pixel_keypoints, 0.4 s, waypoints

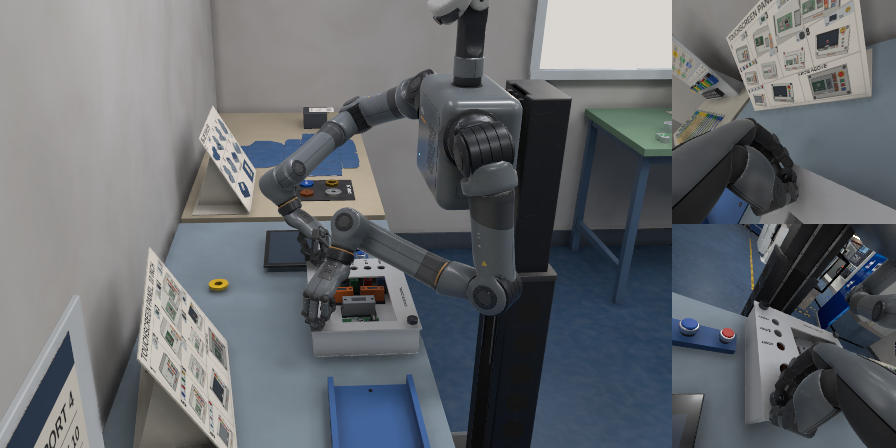R -60 88 1850, -2 91 40, 85 22 -47, 18, tips 17 30 124, 25 65 125, 6 63 124, -13 40 66. L -38 214 1569, 0 91 41, 53 -35 77, 16, tips 17 -29 123, 25 -62 124, 6 -61 124, -13 -40 64. Base. Camera 928, 1 -91 -41

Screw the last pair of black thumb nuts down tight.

R477486500477546501478551500t502512497i499492498m500496498r500500495 L482570500488640492478641508t501490497i500504498m500503499r500500495 B500500500
